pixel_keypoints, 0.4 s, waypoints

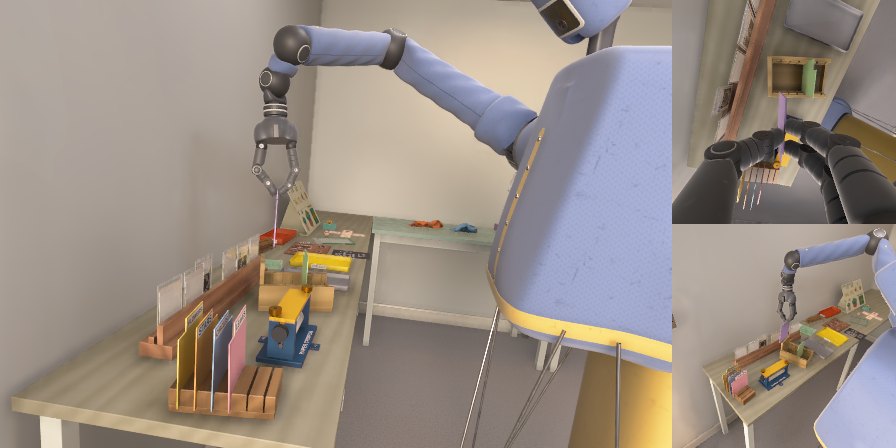R -150 -92 984, 1 99 10, 99 -3 16, 0, tips 0 -10 176, 15 9 178, -15 9 178. Camera 428, 9 -98 -17

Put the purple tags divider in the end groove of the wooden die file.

R441393582438459581446459581t500510495i500491497m500492497
